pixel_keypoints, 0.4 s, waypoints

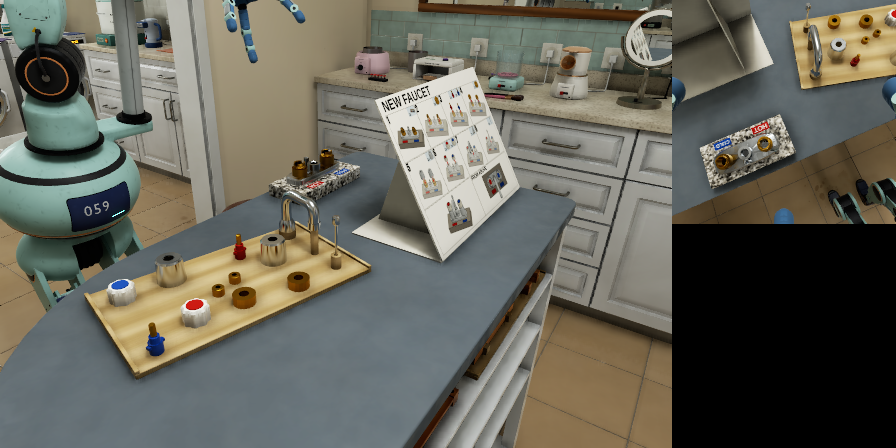R -148 -378 988, 37 92 -11, -92 38 7, 142, tips 0 -82 147, 71 41 147, -71 41 147. Camera 1292, 0 -89 -45

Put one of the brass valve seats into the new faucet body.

R404144487457197483393243497t500512500i490494500m510494500
